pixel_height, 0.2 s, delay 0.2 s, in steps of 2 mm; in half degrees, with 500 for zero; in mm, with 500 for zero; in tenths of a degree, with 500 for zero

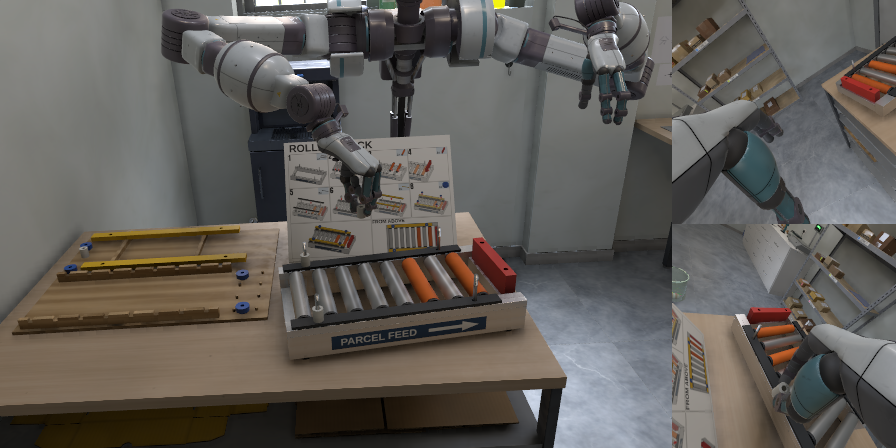R 32 486 1147, 0 100 1, 73 1 -68, 4, tips 22 41 153, 24 75 154, 9 55 79. L 601 332 1311, 0 100 0, -4 0 100, 119, tips 21 14 152, 30 -130 154, 6 -130 154. Base. Camera 1512, -2 42 91, 100 5 0

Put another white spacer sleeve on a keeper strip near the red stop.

R407205515500500500496t501509498i501490497m500500500 L596108590500500500500t500500500i500500500m500500500 B500500500
